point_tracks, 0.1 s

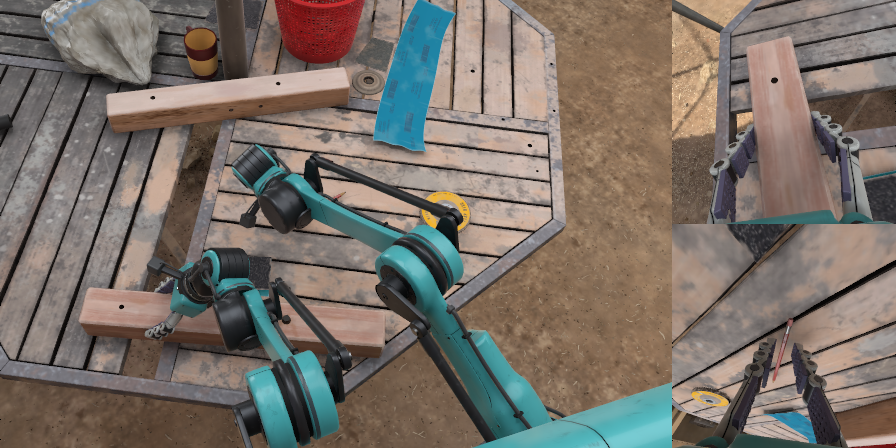R -89 -21 1495, 23 32 92, -59 -71 39, 25. L -342 169 1340, -61 38 69, 6 -85 52, 74. Camera 1307, 5 -52 -85
0: (276.4, 193.3, 1.385)
1: (299.4, 220.9, 1.487)
2: (287.5, 206.0, 1.504)
10: (186.4, 291.8, 1.257)
11: (161.9, 289.0, 1.365)
12: (152.3, 334.1, 1.316)

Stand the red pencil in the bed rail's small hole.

0: (277.3, 196.6, 1.397)
1: (300.0, 223.8, 1.498)
2: (288.1, 208.9, 1.516)
10: (186.4, 291.9, 1.258)
11: (161.3, 292.5, 1.362)
12: (153.2, 330.5, 1.320)
